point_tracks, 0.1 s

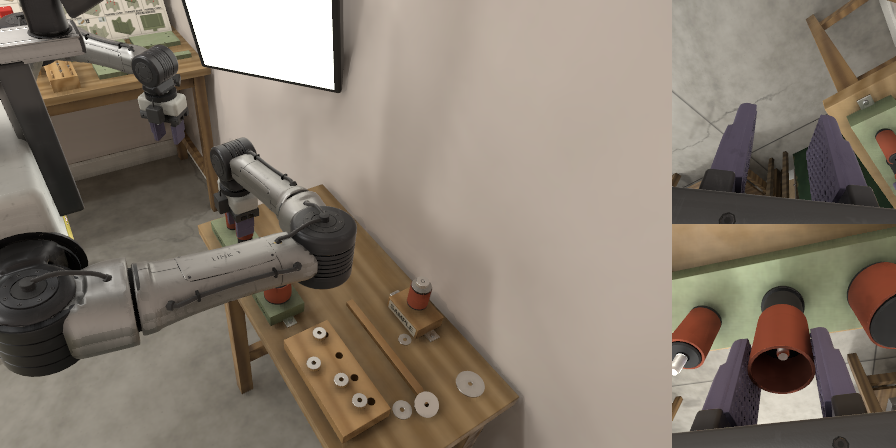R -212 -1 1076, -6 74 67, 52 60 -61, 38. L -403 -216 1168, -6 73 68, 97 20 -14, 39. Base. Camera 842, 6 -74 -67
0: (235.4, 179.7, 0.995)
1: (234.5, 215.0, 1.094)
2: (245.1, 230.6, 1.059)
10: (158.9, 87.6, 1.087)
11: (179.6, 135.7, 1.164)
12: (157.0, 131.4, 1.173)
base: (0.000, 0.000, 0.000)

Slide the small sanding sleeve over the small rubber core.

0: (236.2, 187.2, 1.008)
1: (235.3, 221.7, 1.106)
2: (245.5, 236.9, 1.072)
10: (158.9, 87.6, 1.087)
11: (179.6, 135.7, 1.164)
12: (157.1, 131.3, 1.172)
